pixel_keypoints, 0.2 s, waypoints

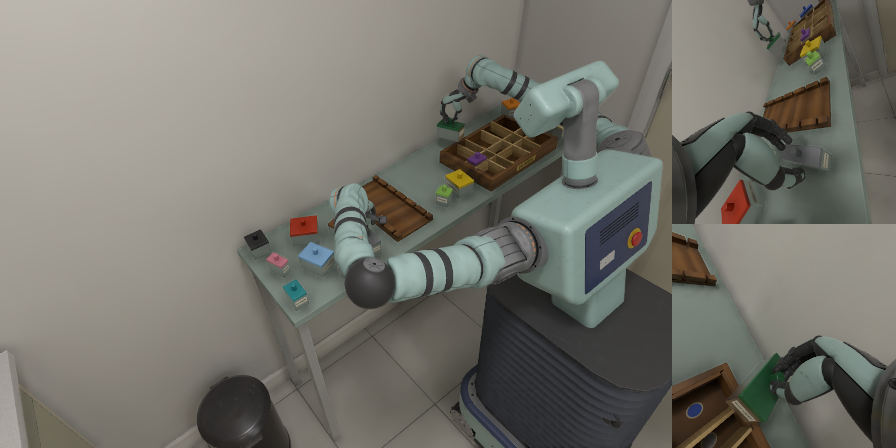R 387 -350 1537, 18 74 65, -80 -27 53, 7, tips 13 31 103, 20 51 105, 5 50 104. L 88 9 1247, 13 72 68, -23 69 -69, 35, tips 13 -16 104, 20 -63 105, 6 -64 105. Base. Camera 978, -13 -72 -68

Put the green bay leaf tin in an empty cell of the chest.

R629290503631340504626339501t501510497i499493498m500496498 L513469490514532488520507493t500499500i500500500m500500500 B500500500
